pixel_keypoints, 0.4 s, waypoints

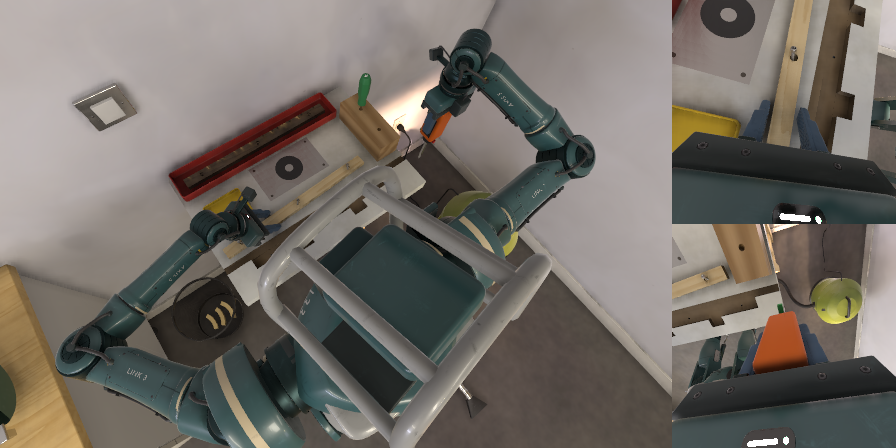R 240 -244 841, -5 36 93, 81 -53 25, 42. L -173 -9 921, 46 -8 89, 63 73 -26, 39. Base. Camera 884, 4 -36 -93

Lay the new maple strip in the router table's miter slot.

R615295498590355500606341497 L404499502437498507433490496 B500500500
